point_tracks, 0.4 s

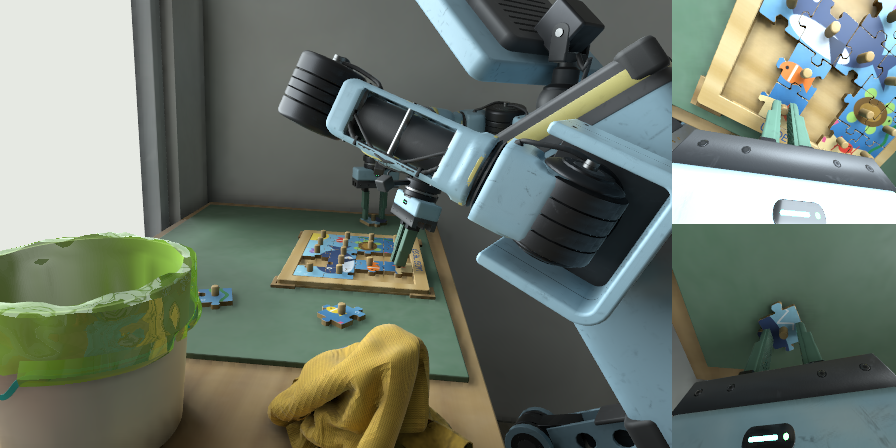R 97 -25 1301, -4 96 27, -97 3 -24, 33. L 120 64 952, -28 94 21, -23 -28 93, 10. Base. Camera 348, 4 -96 -26
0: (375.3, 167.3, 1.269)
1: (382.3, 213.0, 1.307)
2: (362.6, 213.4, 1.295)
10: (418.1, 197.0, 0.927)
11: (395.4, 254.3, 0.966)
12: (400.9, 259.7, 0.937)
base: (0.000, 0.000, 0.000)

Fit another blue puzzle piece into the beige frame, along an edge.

0: (375.2, 167.2, 1.269)
1: (376.2, 213.1, 1.304)
2: (368.7, 213.2, 1.299)
10: (417.8, 197.4, 0.927)
11: (393.3, 252.8, 0.977)
12: (403.1, 262.2, 0.927)
